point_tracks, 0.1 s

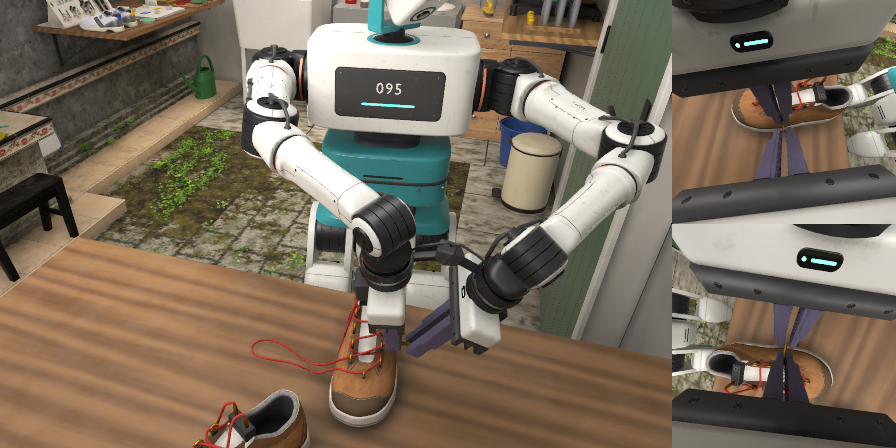R 89 180 822, 12 69 72, -13 73 -68, 4. L 125 187 822, -45 57 69, 12 -73 68, 10. Base. Camera 695, 1 -84 -54
0: (388.4, 292.9, 0.736)
1: (392.7, 331.9, 0.830)
2: (391.9, 345.3, 0.814)
10: (462.8, 307.8, 0.740)
11: (415.5, 334.6, 0.832)
12: (415.1, 351.3, 0.812)
base: (0.000, 0.000, 0.000)

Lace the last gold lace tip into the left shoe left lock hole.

0: (381.2, 284.4, 0.732)
1: (388.4, 325.5, 0.824)
2: (387.6, 336.7, 0.811)
10: (461.1, 297.4, 0.732)
11: (415.4, 326.6, 0.826)
12: (415.0, 343.3, 0.806)
